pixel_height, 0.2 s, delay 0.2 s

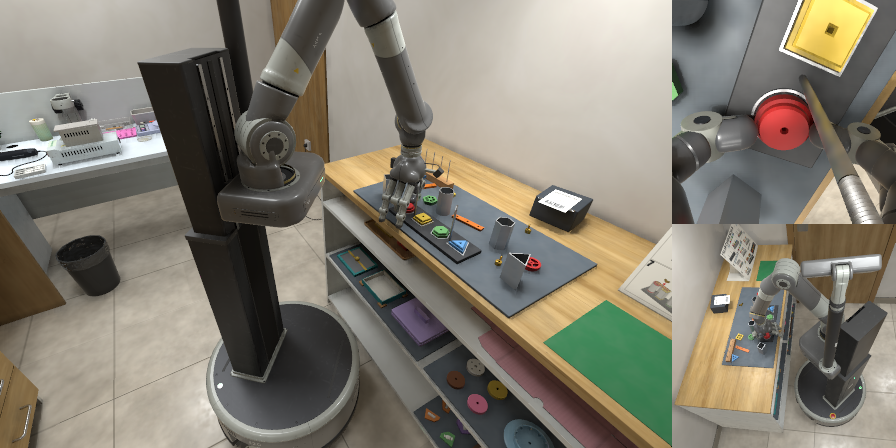R 214 573 902, 3 100 -6, -66 -3 -75, 36, tips 0 -31 158, 30 94 176, 0 29 160, -30 95 176. Base. Camera 605, -1 58 82, 100 2 0

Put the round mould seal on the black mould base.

R406206032500500500507t500496500i500500500m500504500r500500500 B500500500
